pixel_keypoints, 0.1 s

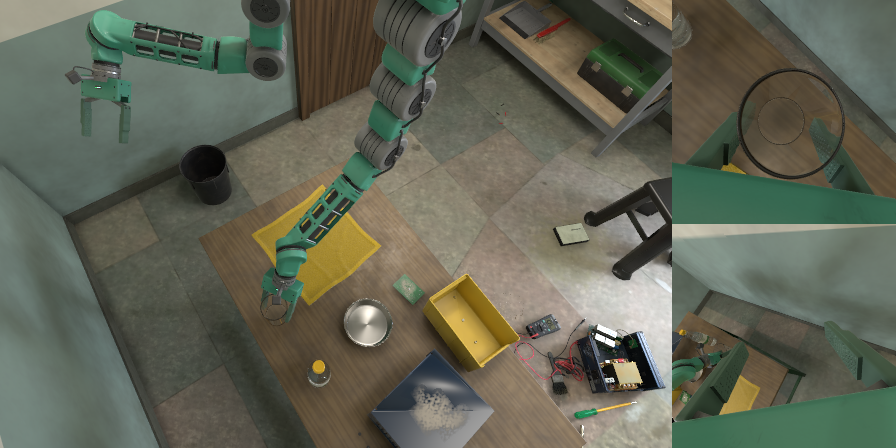R -586 -226 1073, -15 96 23, -95 -21 24, 104. L -184 269 1291, -25 80 54, -89 -41 19, 75. Base. Camera 2095, 3 -46 -89

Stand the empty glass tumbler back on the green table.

R271293500290371500250360500 L447590514429624512452641514
